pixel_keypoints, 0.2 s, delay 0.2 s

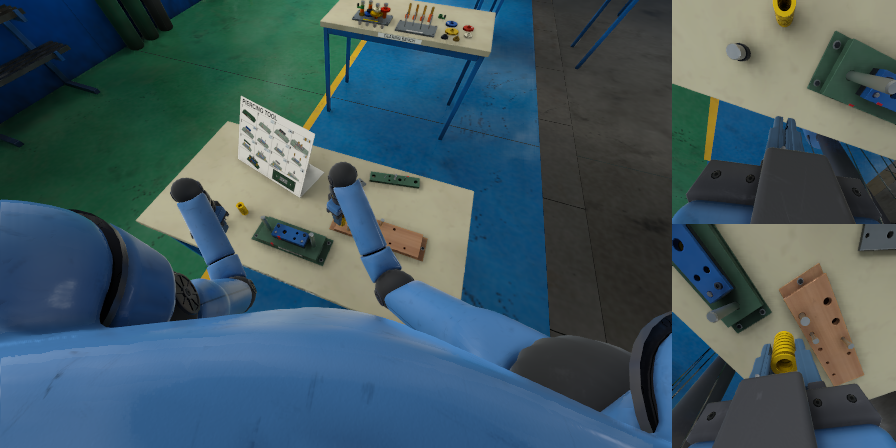R 20 -23 797, 1 47 88, 66 -66 35, 31. L -414 15 820, 0 47 88, 98 16 -8, 5. Base. Camera 875, 0 -47 -88

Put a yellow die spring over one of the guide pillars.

R472471464472505470480493468 L370479500391505499383504500 B500500500
